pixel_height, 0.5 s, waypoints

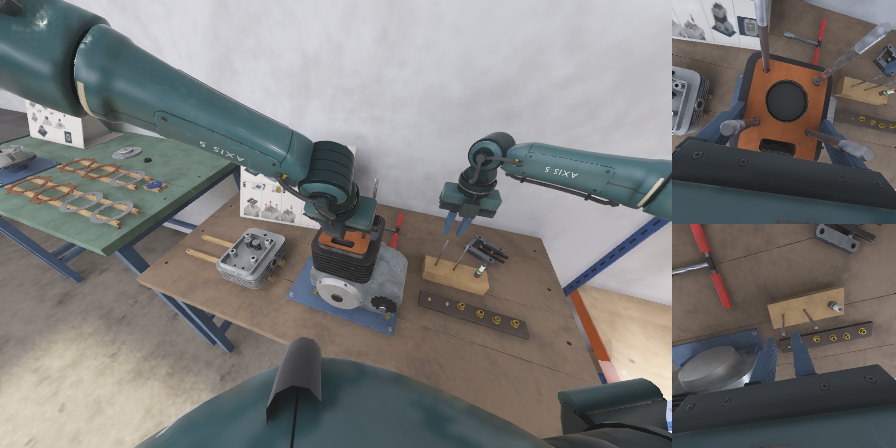R 297 397 405, 1 100 0, 94 -1 -34, 20. L 25 320 334, 17 87 47, 94 0 -35, 100. Base. Head -7 43. Camera 582, 0 68 73, 100 0 0

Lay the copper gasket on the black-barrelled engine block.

R452229185 L347227259499500500510 B500500500 E501500
